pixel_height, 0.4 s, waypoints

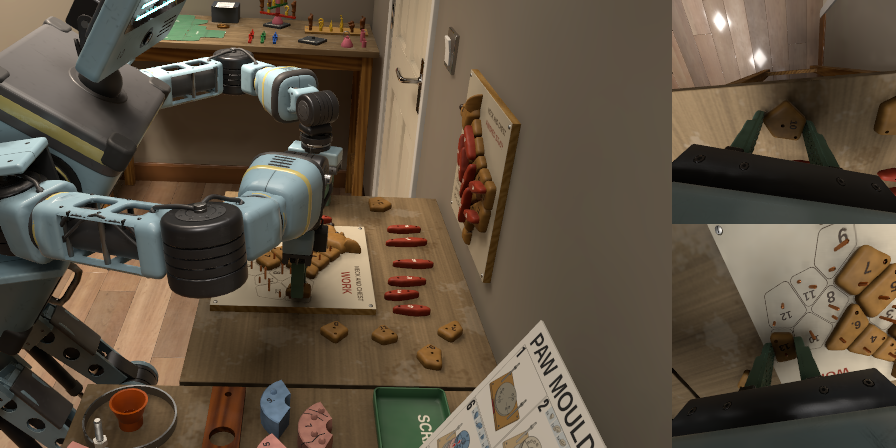R -28 655 997, 0 100 1, 6 -1 100, 29. L -13 678 1388, 0 100 0, 96 0 -27, 55. Camera 695, 3 47 88, 100 -6 0

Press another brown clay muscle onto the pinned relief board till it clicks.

R297293019500500500471 L312196017500500500490
